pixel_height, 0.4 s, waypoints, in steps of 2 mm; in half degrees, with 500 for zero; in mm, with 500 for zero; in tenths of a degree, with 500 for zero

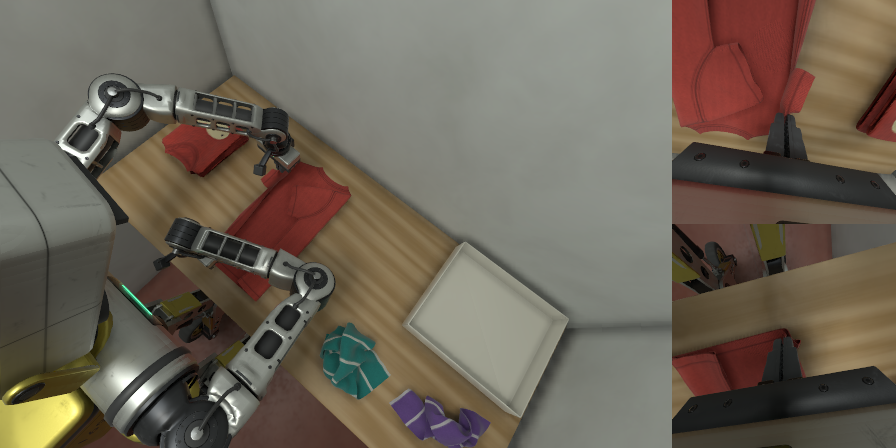R -284 832 208, -7 100 5, -77 -9 64, 2. L -100 774 457, -3 100 8, -77 -7 64, 3. Base. Camera 1653, 7 94 35, 100 -8 0

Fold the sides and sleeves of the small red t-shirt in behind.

R213257411501500501498 L294177440504501498498 B500500500
